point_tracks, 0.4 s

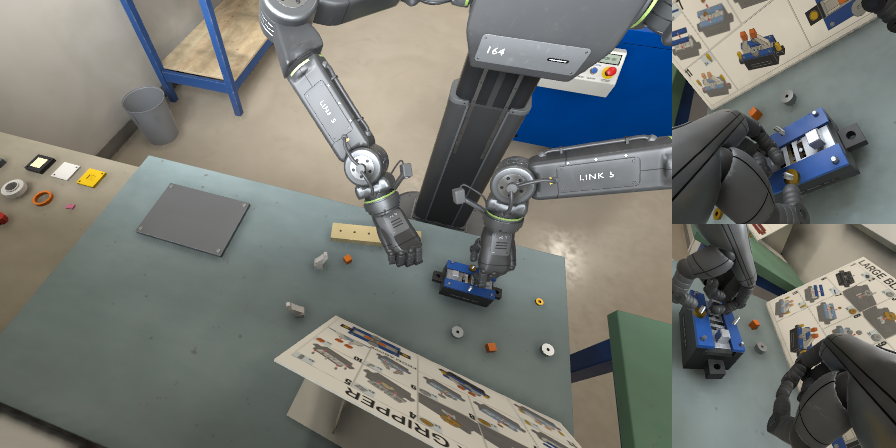R 135 69 666, 15 68 72, 45 60 -66, 0, tips 15 34 90, 17 43 91, 6 36 58, -9 35 51, -18 34 47. L 276 89 687, 0 42 91, 5 -90 42, 12, tips 15 -22 90, 14 -56 91, 6 -37 61, -9 -34 54, -18 -34 48. Base. Camera 677, -1 -54 -84
0: (404.5, 215.4, 0.579)
1: (401.6, 255.1, 0.672)
2: (407.7, 262.0, 0.659)
3: (0.015, 0.034, 0.090)
4: (0.017, 0.043, 0.091)
5: (0.006, 0.036, 0.058)
6: (-0.009, 0.035, 0.051)
7: (-0.018, 0.034, 0.047)
10: (499.2, 245.7, 0.579)
11: (472.2, 259.9, 0.694)
12: (474.0, 275.2, 0.681)
13: (0.015, -0.022, 0.090)
14: (0.014, -0.056, 0.091)
15: (0.006, -0.037, 0.061)
16: (-0.009, -0.034, 0.054)
17: (-0.018, -0.034, 0.048)
base: (0.000, 0.000, 0.000)

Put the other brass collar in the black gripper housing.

0: (404.5, 215.3, 0.579)
1: (401.6, 255.0, 0.672)
2: (407.7, 261.9, 0.659)
3: (0.014, 0.035, 0.089)
4: (0.016, 0.042, 0.090)
5: (0.005, 0.036, 0.058)
10: (537.8, 249.2, 0.554)
11: (505.0, 266.2, 0.668)
12: (506.3, 282.1, 0.653)
15: (0.006, -0.037, 0.062)
16: (-0.009, -0.034, 0.055)
17: (-0.018, -0.034, 0.049)
